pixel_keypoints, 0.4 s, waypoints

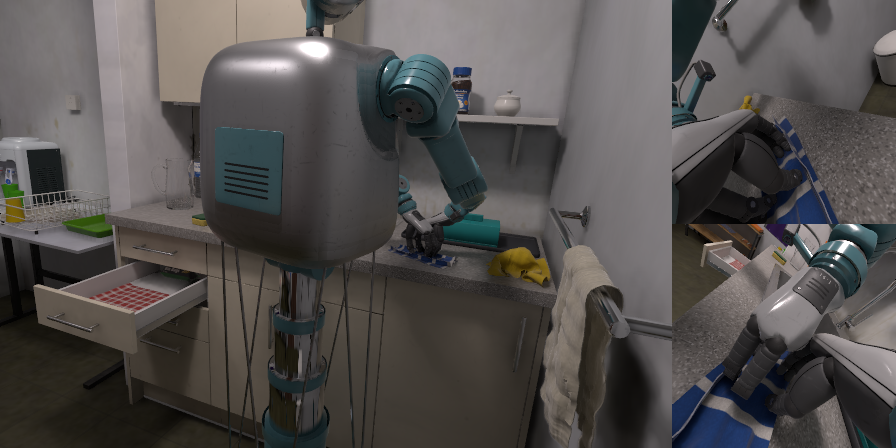R 297 86 1331, -11 97 23, -73 -23 64, 33, tips 15 23 124, 21 70 125, 4 71 125. L 261 94 1291, 1 96 27, -73 -18 66, 31, tips 15 -24 124, 21 -70 125, 4 -70 125. Base. Camera 706, 5 -97 -25

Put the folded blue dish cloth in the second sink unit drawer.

R596485499596542503584537498t500501501i500500500m499499501 L583489501576542497586546504t500492499i500506499m500504499 B500500500
